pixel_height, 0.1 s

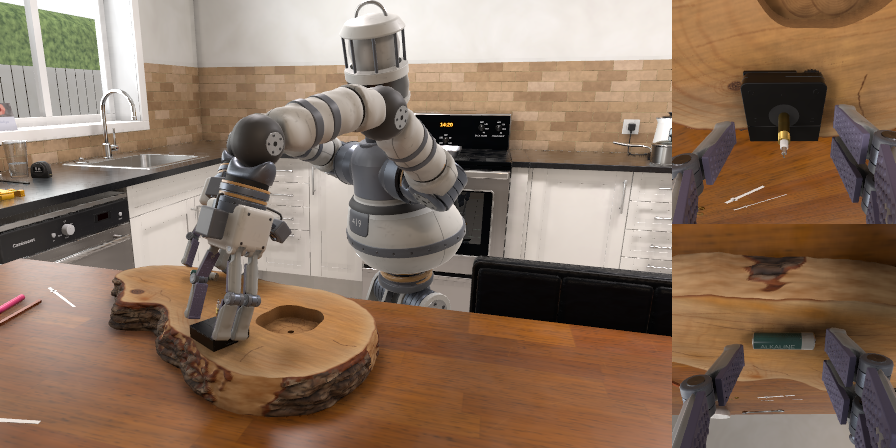R -220 273 817, -22 79 -58, 94 0 -35, 62. L -157 274 588, -25 93 -25, 71 0 -70, 74. Camera 344, 0 25 97, 100 0 0

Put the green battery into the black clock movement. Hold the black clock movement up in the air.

R206261066500500500500 L210321063500500500499
